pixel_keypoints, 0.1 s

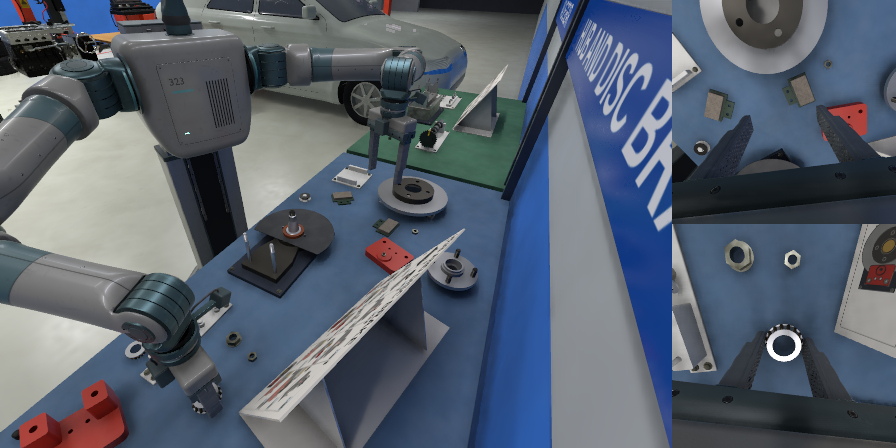R -236 310 559, -2 78 62, 73 44 -53, 53. L 139 -149 884, -2 78 62, 61 50 -61, 90. Base. Camera 607, 2 -79 -62

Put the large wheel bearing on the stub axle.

R350705498360737494378774503 L553361500 B500500500
